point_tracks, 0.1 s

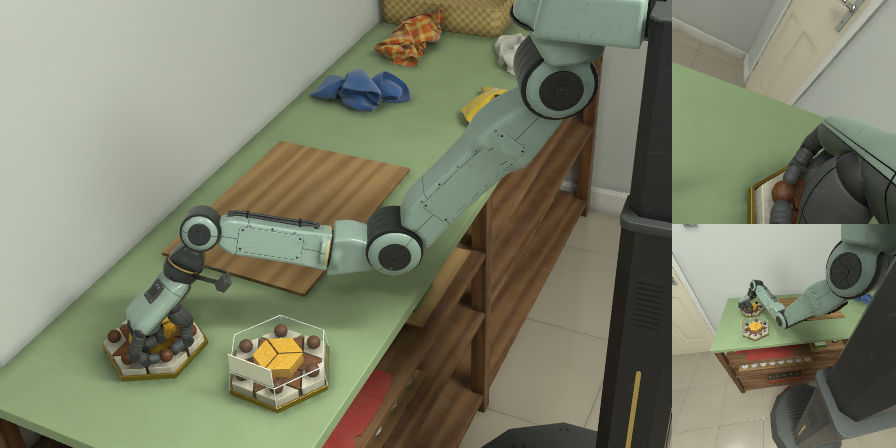R -315 246 1745, 8 81 58, -86 36 -37, 9, tips 23 36 128, 24 75 131, 8 53 80, -13 50 71. Base. Camera 1996, -8 -81 -58
0: (151.8, 307.2, 1.675)
1: (171.7, 353.1, 1.750)
2: (157.0, 359.6, 1.739)
3: (0.023, 0.036, 0.128)
4: (0.024, 0.075, 0.131)
5: (0.008, 0.053, 0.080)
6: (-0.013, 0.050, 0.071)
base: (0.000, 0.000, 0.000)

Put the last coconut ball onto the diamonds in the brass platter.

0: (151.8, 307.2, 1.675)
1: (171.8, 353.1, 1.750)
2: (156.9, 359.7, 1.739)
3: (0.022, 0.035, 0.129)
4: (0.024, 0.075, 0.130)
